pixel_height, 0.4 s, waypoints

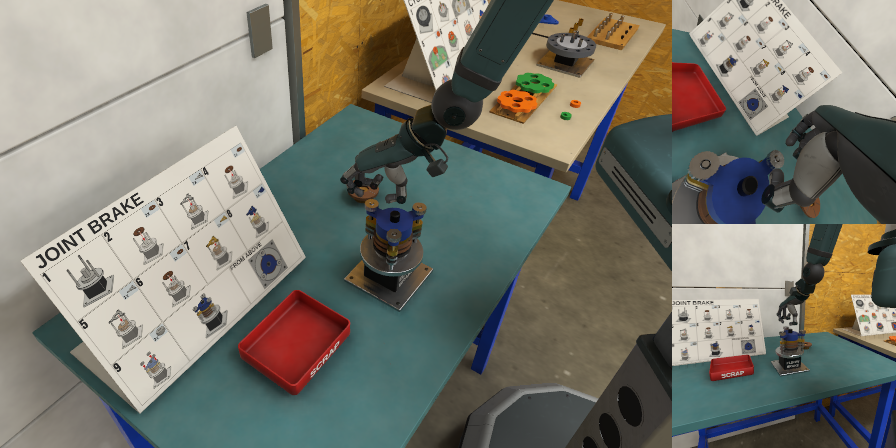R 67 615 717, -1 100 -1, -96 -1 29, 24, tips 16 20 107, 16 74 107, 7 44 74. Base. Camera 790, 0 69 73, 100 0 0

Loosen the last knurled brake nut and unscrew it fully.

R371205155497505500500t500500500i500501500m500500500 B500500500
